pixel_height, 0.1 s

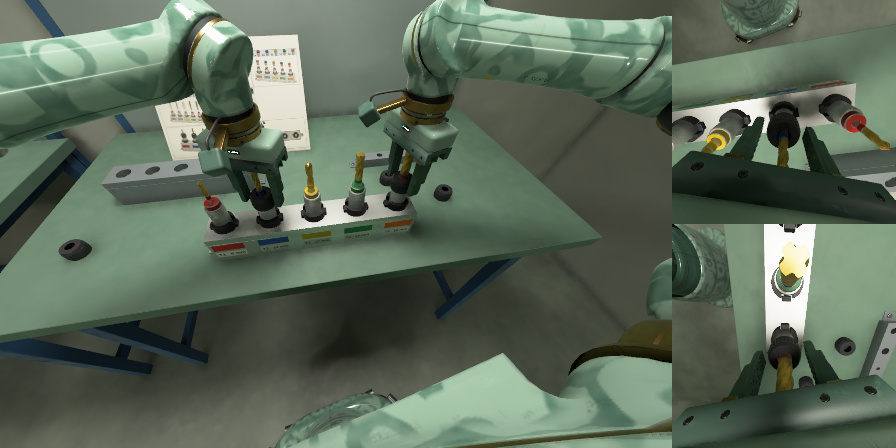R 128 280 335, 0 100 0, -43 0 90, 54. L -133 283 290, 1 100 0, -98 1 21, 54. Base. Camera 420, 0 78 63, 100 0 0

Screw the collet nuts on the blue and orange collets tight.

R402178140500444500500 L261196137500443501500 B500500500
